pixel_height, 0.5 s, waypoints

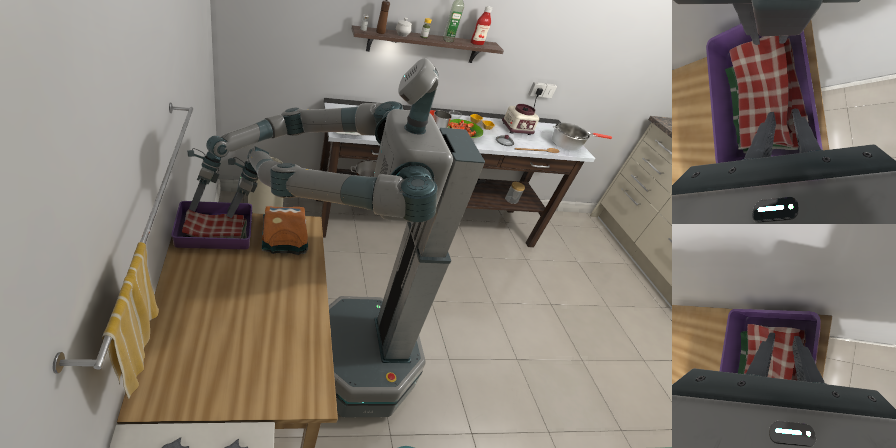R -414 1159 1381, -31 85 -43, -9 42 90, 34. L -272 1182 1394, -38 88 -28, -10 27 96, 32. Base. Camera 1238, 9 65 76, 99 -13 0

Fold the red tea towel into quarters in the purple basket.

R194197101500500500500 L231203078513500502500 B500500500
